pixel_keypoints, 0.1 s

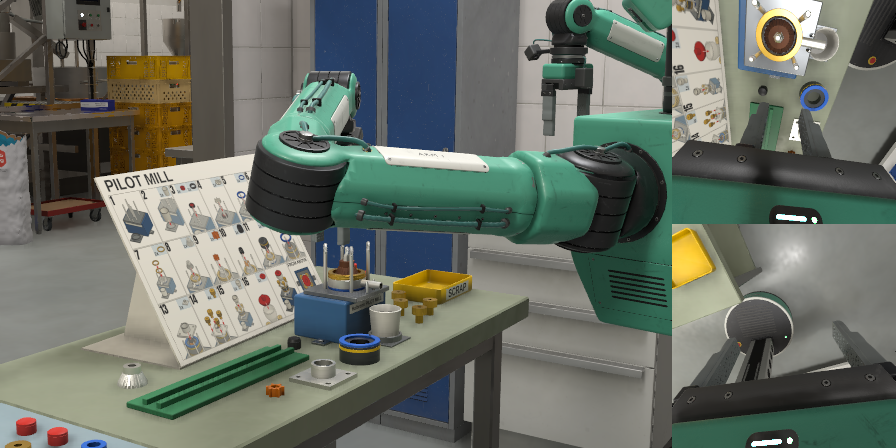R 439 -184 1856, 0 99 17, 69 -12 71, 110. L -8 17 1460, 0 99 17, 83 9 -55, 36. Camera 440, 0 -99 -17

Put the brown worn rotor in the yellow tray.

R730261500709358500744353500 L504380528518499528489493527
